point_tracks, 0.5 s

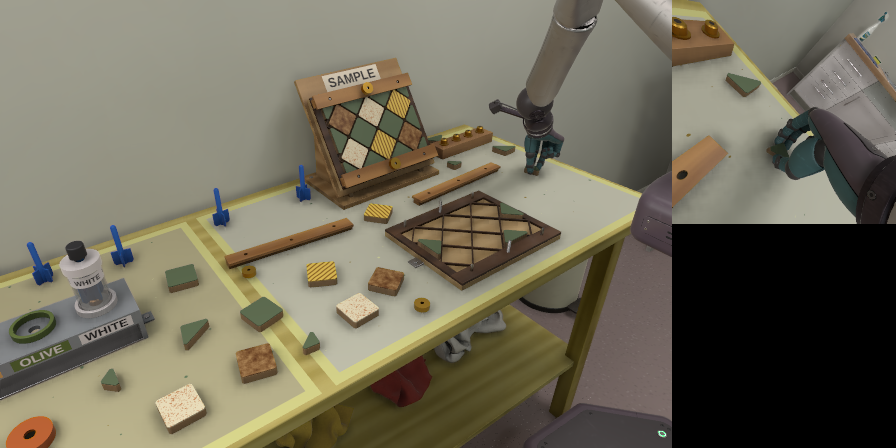R 509 -148 1302, 4 84 54, 65 -43 62, 13, tips 15 32 124, 24 60 126, 6 59 125, -10 40 63, -21 39 57. Base. Camera 610, -4 -84 -53
0: (540.4, 121.5, 1.238)
1: (529.6, 168.0, 1.292)
2: (534.8, 163.4, 1.313)
3: (0.015, 0.032, 0.124)
4: (0.024, 0.060, 0.126)
5: (0.006, 0.059, 0.125)
6: (-0.010, 0.040, 0.063)
7: (-0.021, 0.039, 0.057)
base: (0.000, 0.000, 0.000)

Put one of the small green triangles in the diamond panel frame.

0: (532.8, 112.8, 1.186)
1: (523.5, 160.9, 1.243)
2: (525.8, 157.7, 1.257)
3: (0.016, 0.043, 0.121)
4: (0.023, 0.053, 0.124)
5: (0.006, 0.054, 0.123)
6: (-0.010, 0.041, 0.058)
7: (-0.021, 0.040, 0.053)
